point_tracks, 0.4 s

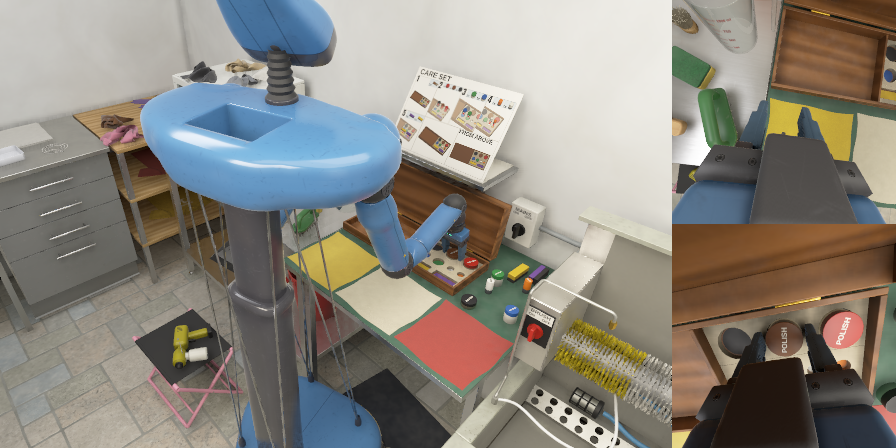R 426 103 1745, 14 75 65, 67 41 -62, 58. L -5 -80 1778, 42 48 77, 67 41 -62, 44. Base. Camera 1949, 0 -83 -56
0: (453.2, 227.0, 1.667)
1: (444.0, 246.8, 1.769)
2: (461.7, 256.4, 1.721)
10: (319.1, 183.8, 1.686)
11: (339.5, 204.8, 1.758)
12: (327.9, 198.1, 1.798)
base: (0.000, 0.000, 0.000)

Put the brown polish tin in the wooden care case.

0: (453.7, 224.6, 1.663)
1: (443.7, 244.2, 1.767)
2: (463.0, 254.6, 1.714)
10: (319.1, 183.7, 1.686)
11: (339.6, 204.7, 1.758)
12: (327.9, 198.0, 1.798)
